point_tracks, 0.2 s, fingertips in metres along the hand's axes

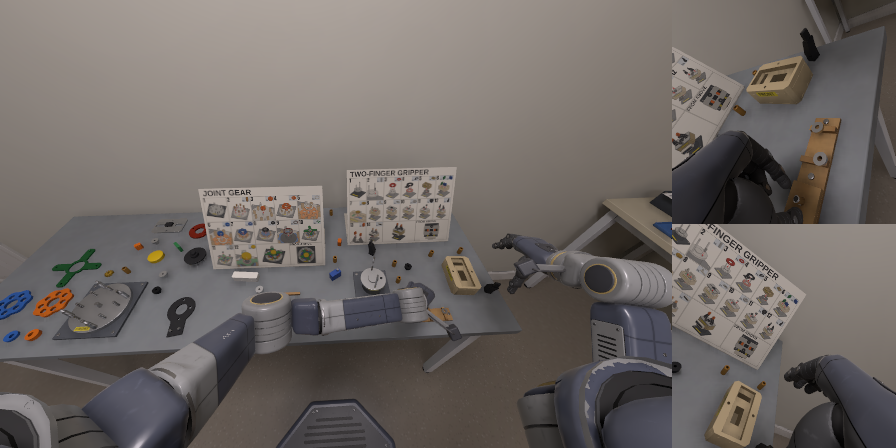R 423 105 561, 2 56 83, 13 -82 55, 96, tips 15 -12 123, 21 106 124, 4 106 125, -13 107 122, -28 104 102. L 250 267 692, 0 70 72, -67 54 -52, 11, tips 15 -28 124, 16 -64 125, 6 -44 74, -10 -40 66, -22 -39 60. Base. Head -3 46. Camera 727, 0 -70 -72
0: (539.1, 241.4, 0.461)
1: (511.1, 287.8, 0.529)
2: (497.7, 244.7, 0.593)
3 thumb: (0.015, -0.012, 0.123)
4 index: (0.021, 0.106, 0.124)
5 middle: (0.004, 0.106, 0.125)
6 ring: (-0.013, 0.107, 0.122)
7 little: (-0.028, 0.104, 0.102)
10: (427.2, 290.7, 0.606)
11: (413.4, 313.0, 0.684)
12: (418.2, 305.7, 0.700)
13 thumb: (0.015, -0.028, 0.124)
14 index: (0.016, -0.064, 0.125)
15 middle: (0.006, -0.044, 0.074)
16 ring: (-0.010, -0.040, 0.066)
17 little: (-0.022, -0.039, 0.060)
base: (0.000, 0.000, 0.000)
head: (-0.049, 0.800)

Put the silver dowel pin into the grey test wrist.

0: (539.2, 241.4, 0.461)
1: (511.2, 287.8, 0.529)
2: (497.7, 244.7, 0.593)
10: (426.2, 292.4, 0.614)
11: (412.5, 314.3, 0.693)
12: (417.1, 307.0, 0.709)
14 index: (0.015, -0.064, 0.126)
17 little: (-0.021, -0.040, 0.060)
